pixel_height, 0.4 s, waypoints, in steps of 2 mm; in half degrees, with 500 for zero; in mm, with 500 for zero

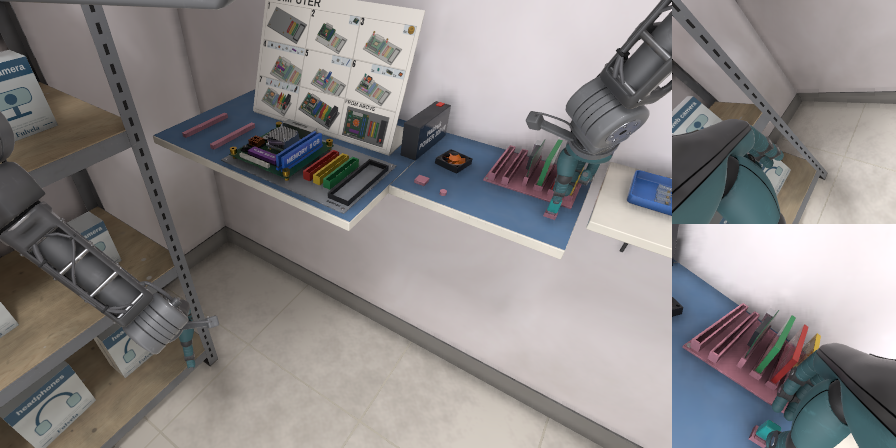R 406 427 602, 0 100 -1, 59 0 81, 18, tips 15 30 124, 23 64 125, 7 64 125, -10 40 66. L -306 732 498, 0 100 -1, 34 -1 -94, 96, tips 15 12 123, 21 -106 124, 4 -106 125, -13 -107 122. Camera 1364, 0 64 77, 100 0 0

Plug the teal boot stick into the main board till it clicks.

R555199460500502500501t500500500i500500500m500500500r500500500 L187339316
